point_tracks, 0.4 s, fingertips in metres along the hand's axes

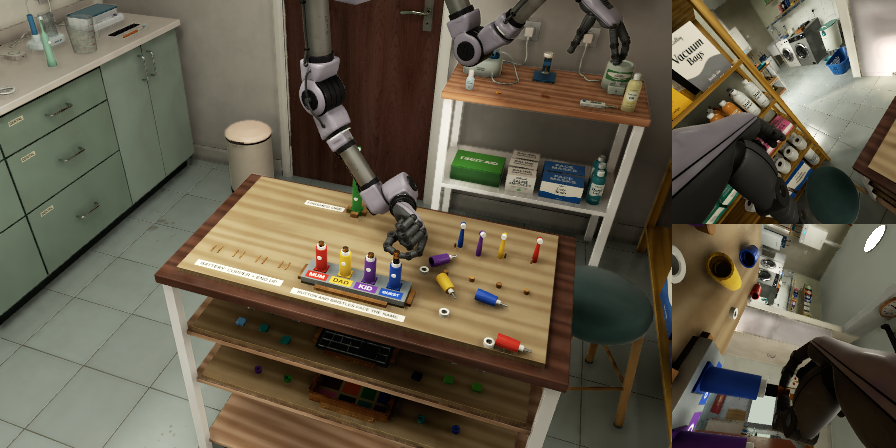R 135 72 1314, -57 68 -47, 72 15 -68, 2, tips 15 33 108, 22 56 109, 5 45 63, -12 43 55, -28 40 50. L 647 -425 1451, 0 82 58, -75 -38 54, 96, tips 15 12 123, 26 -105 124, 5 -106 125, -16 -106 122, -40 -102 103. Base. Camera 953, 0 -82 -58
0: (421.0, 219.0, 1.370)
1: (390.5, 253.8, 1.322)
2: (398.3, 255.6, 1.307)
3 thumb: (0.015, 0.033, 0.108)
4 index: (0.022, 0.056, 0.109)
5 middle: (0.005, 0.045, 0.063)
6 ring: (-0.012, 0.043, 0.055)
7 little: (-0.028, 0.040, 0.050)
10: (606.5, 3.5, 1.382)
11: (570.9, 48.0, 1.482)
12: (616.9, 58.4, 1.420)
13 thumb: (0.015, 0.012, 0.123)
14 index: (0.026, -0.105, 0.124)
15 middle: (0.005, -0.106, 0.125)
16 ring: (-0.016, -0.106, 0.122)
17 little: (-0.040, -0.102, 0.103)
base: (0.000, 0.000, 0.000)

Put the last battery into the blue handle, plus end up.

0: (420.6, 222.9, 1.377)
1: (390.7, 257.7, 1.328)
2: (397.6, 259.4, 1.314)
3 thumb: (0.017, 0.040, 0.105)
4 index: (0.021, 0.050, 0.105)
5 middle: (0.005, 0.046, 0.063)
10: (606.4, 3.5, 1.382)
11: (570.9, 48.0, 1.482)
12: (616.9, 58.4, 1.420)
